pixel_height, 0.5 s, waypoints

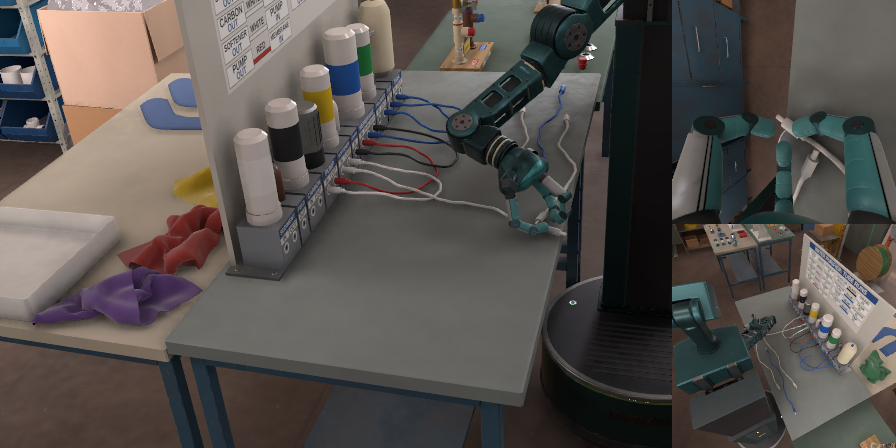R 309 830 1345, 47 81 -35, -51 57 64, 22, tips 0 -19 136, 17 10 137, -17 10 137. Base. Camera 850, -6 50 86, 99 12 0

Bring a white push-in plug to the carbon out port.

R555225018500500500501t500500500i500500500m500500500 B500500500
